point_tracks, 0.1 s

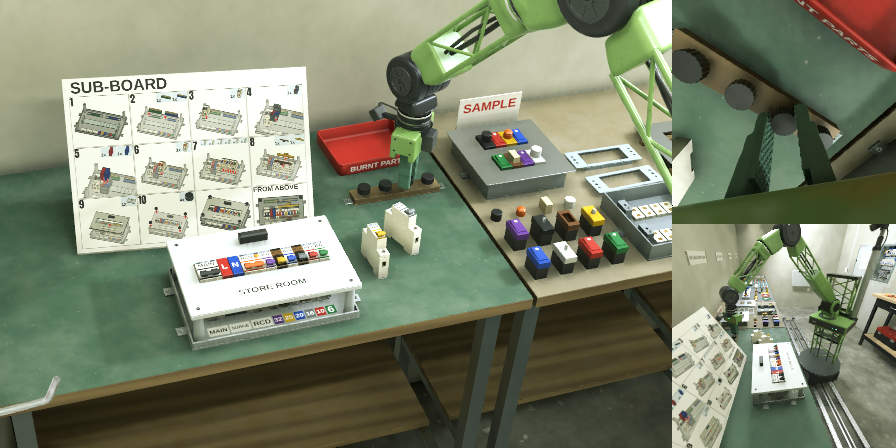R 135 -78 1981, -5 78 62, 38 -56 74, 23. Base. Camera 1165, 5 -79 -61
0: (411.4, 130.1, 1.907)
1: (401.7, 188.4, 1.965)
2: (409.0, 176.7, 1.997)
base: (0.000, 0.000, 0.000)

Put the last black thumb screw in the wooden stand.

0: (411.1, 132.3, 1.910)
1: (402.5, 188.8, 1.973)
2: (407.7, 180.5, 1.995)
